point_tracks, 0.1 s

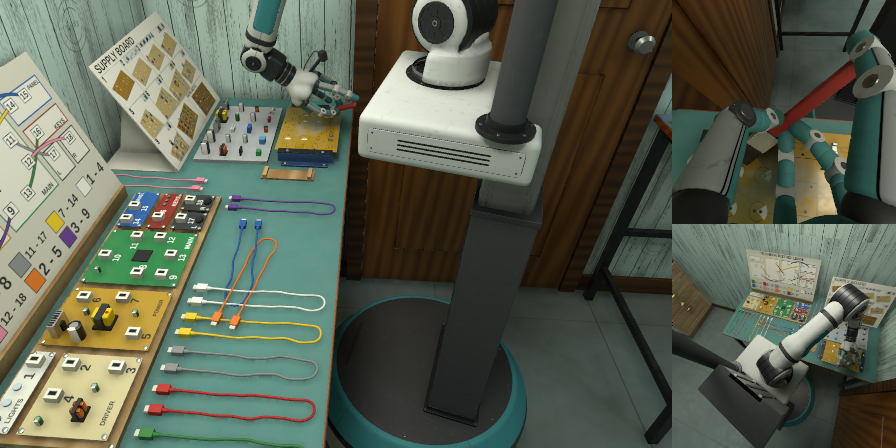R 0 -314 1354, 79 43 44, -48 88 -1, 9, tips 0 -14 145, 89 -29 145, 10 8 145, -5 11 145, -89 -29 145. Base. Camera 1461, 1 -78 -62
0: (298.6, 82.7, 1.301)
1: (337.4, 102.6, 1.354)
2: (332.3, 112.1, 1.354)
3: (0.000, -0.014, 0.145)
4: (0.089, -0.029, 0.145)
5: (0.010, 0.008, 0.145)
6: (-0.005, 0.011, 0.145)
7: (-0.089, -0.029, 0.145)
base: (0.000, 0.000, 0.000)

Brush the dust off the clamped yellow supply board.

0: (299.1, 88.3, 1.313)
1: (338.1, 106.4, 1.366)
2: (332.0, 117.9, 1.366)
3: (0.001, 0.017, 0.120)
5: (0.003, -0.019, 0.125)
6: (-0.008, -0.009, 0.136)
7: (-0.090, -0.029, 0.145)
